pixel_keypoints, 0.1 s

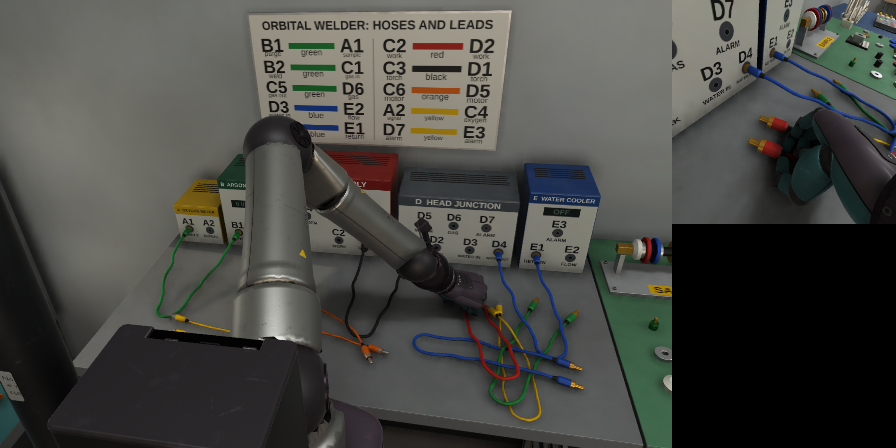R 266 165 1165, 4 56 83, 100 -4 -2, 0, tips 18 35 106, 19 57 108, 6 44 74, -10 40 66, -21 39 60. Base. Camera 761, -5 -85 -53

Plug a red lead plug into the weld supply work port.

R632573500619613500625613500t500504498i500496498m500500497r500500497l501500497 B500500500
